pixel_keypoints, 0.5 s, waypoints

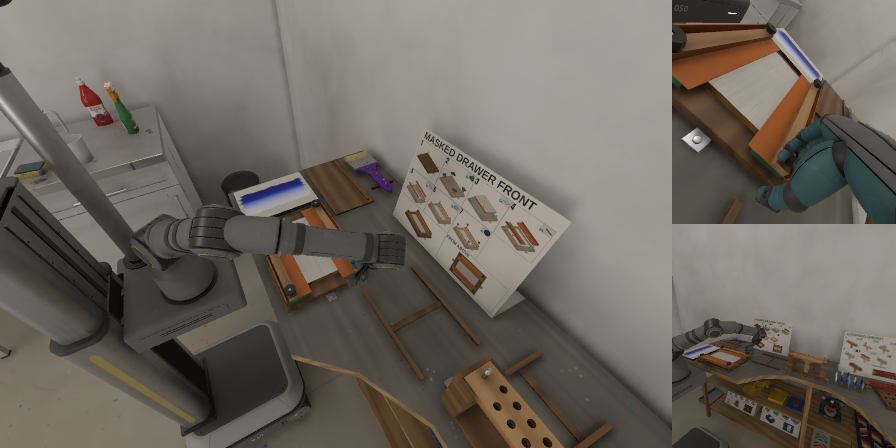R 57 121 779, 5 70 71, -41 -63 66, 21, tips 13 14 105, 13 60 105, 5 36 62. Base. Camera 703, -5 -71 -71

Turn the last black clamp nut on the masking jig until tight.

R530508528534565522525545527t500499500i501507501m500500500
